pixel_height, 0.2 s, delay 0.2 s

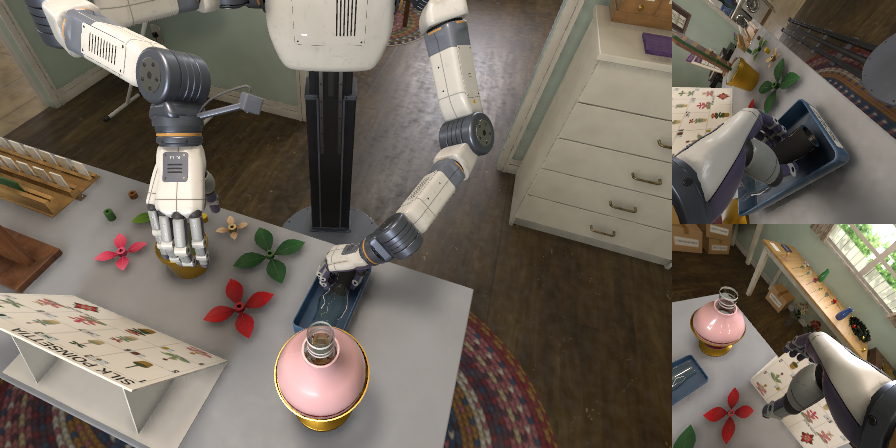R -191 470 378, 3 100 0, -1 0 -100, 89, tips 15 -5 124, 21 99 125, 4 98 125, -12 99 122, -28 99 105. L 25 789 491, -8 98 -17, 92 0 -39, 35, tips 15 -21 124, 21 -70 126, 4 -71 125, -13 -72 122, -27 -69 109. Base. Camera 829, 1 77 64, 100 -1 0

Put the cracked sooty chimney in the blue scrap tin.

R206231359500500500501i500500500m500500499r500500500l500500500 L341280037500500500485t500484497i500508498m500504499r500502500l500501500 B500500500
